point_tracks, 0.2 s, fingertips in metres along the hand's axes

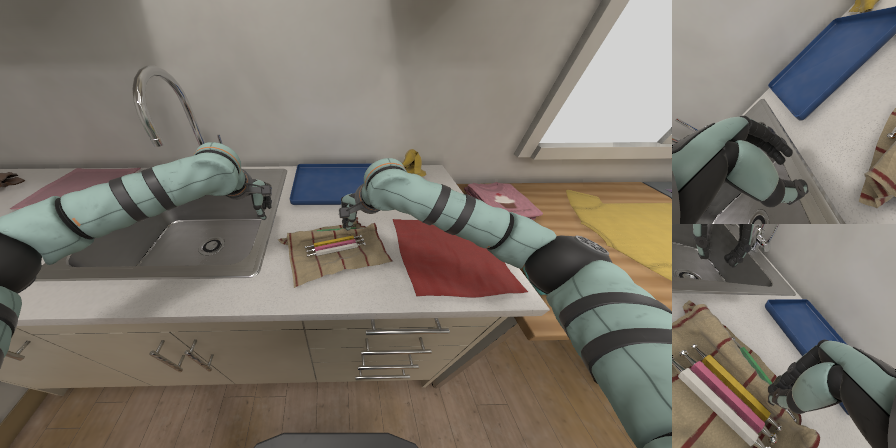R 28 3 575, -11 75 65, -33 -64 69, 0, tips 12 34 105, 18 40 105, 4 41 105. L -185 -35 586, 9 73 68, 0 68 -73, 30, tips 13 -18 104, 18 -61 105, 4 -61 105. Base. Head 0 35. Camera 1363, 0 -73 -68
0: (353.9, 183.4, 0.497)
1: (347.4, 226.6, 0.568)
2: (344.6, 221.5, 0.582)
3 thumb: (0.012, 0.034, 0.105)
4 index: (0.018, 0.040, 0.105)
5 middle: (0.004, 0.041, 0.105)
10: (248.3, 168.6, 0.505)
11: (262.0, 215.8, 0.568)
12: (266.4, 203.6, 0.605)
13 thumb: (0.013, -0.018, 0.104)
14 index: (0.018, -0.061, 0.105)
15 middle: (0.004, -0.061, 0.105)
base: (0.000, 0.000, 0.000)
head: (0.000, 0.611)

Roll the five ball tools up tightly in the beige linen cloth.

0: (356.4, 184.0, 0.494)
1: (350.0, 227.2, 0.565)
2: (347.2, 222.1, 0.579)
3 thumb: (0.013, 0.038, 0.104)
5 middle: (0.003, 0.041, 0.105)
10: (251.1, 171.7, 0.497)
11: (264.8, 218.9, 0.562)
12: (268.7, 206.7, 0.597)
13 thumb: (0.013, -0.019, 0.104)
